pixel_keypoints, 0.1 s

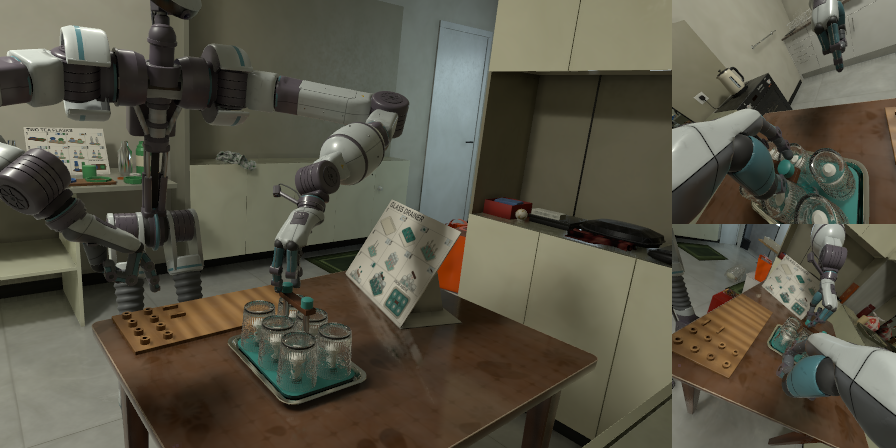R -416 133 908, -7 97 24, 84 -7 54, 0, tips 44 96 117, 40 136 150, 7 50 80. L -107 130 1077, -9 98 19, 19 -17 97, 8, tips 8 -39 153, 36 -80 155, 9 -55 87. Base. Camera 572, 7 -97 -24

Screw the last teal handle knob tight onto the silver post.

R277512500t500500500i500500500m500500500 L455507500453582503449589497t513504500i488497500m500500499 B500500500
